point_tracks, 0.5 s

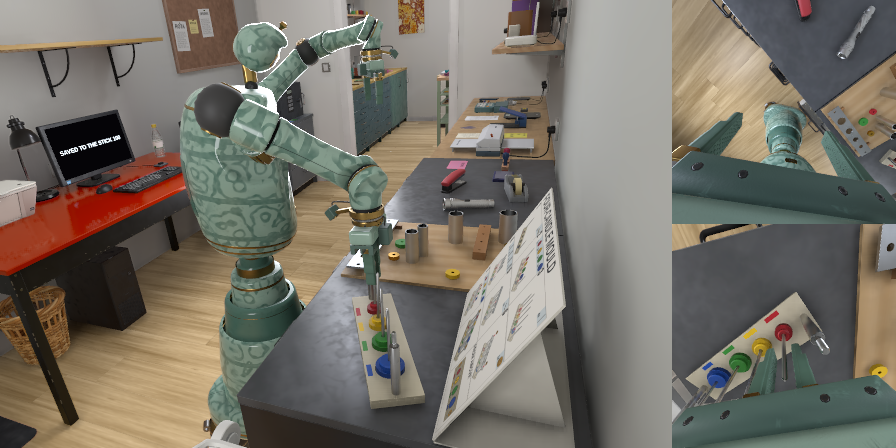R 78 107 941, 12 93 36, 35 -38 86, 22. L 125 -417 1497, 8 92 38, 24 35 -90, 110. Base. Camera 569, -8 -92 -38
0: (366.9, 221.0, 0.898)
1: (369.6, 279.0, 0.923)
2: (375.1, 269.5, 0.959)
10: (370.6, 59.4, 1.451)
11: (379.0, 99.7, 1.438)
12: (366.6, 95.6, 1.556)
base: (0.000, 0.000, 0.000)

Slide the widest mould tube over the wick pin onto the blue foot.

0: (366.9, 211.0, 0.891)
1: (369.6, 269.8, 0.916)
2: (375.2, 260.6, 0.952)
10: (370.6, 59.4, 1.451)
11: (379.0, 99.7, 1.438)
12: (366.7, 95.6, 1.556)
